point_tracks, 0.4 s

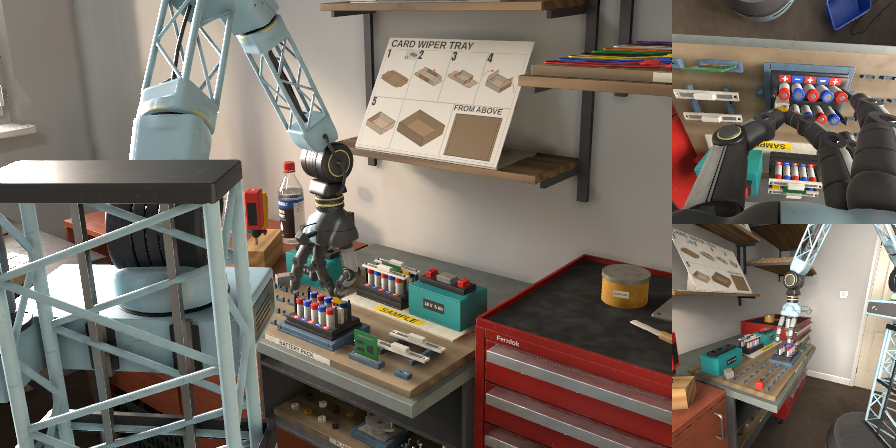R -1 134 1671, 6 95 30, -72 -17 67, 0, tips 0 -11 176, 30 95 176, 0 8 178, -30 96 176. Base. Camera 1633, -4 -95 -31
0: (331.0, 232.7, 1.634)
1: (338.1, 287.0, 1.664)
2: (331.3, 285.0, 1.677)
3: (0.000, -0.011, 0.176)
4: (0.030, 0.095, 0.176)
5: (0.000, 0.008, 0.178)
6: (-0.030, 0.096, 0.176)
base: (0.000, 0.000, 0.000)

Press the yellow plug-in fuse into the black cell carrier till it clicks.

0: (331.8, 233.3, 1.637)
1: (338.6, 287.7, 1.665)
2: (331.8, 285.7, 1.678)
3: (0.000, 0.012, 0.164)
4: (0.030, 0.094, 0.176)
5: (0.000, -0.026, 0.157)
6: (-0.030, 0.095, 0.176)
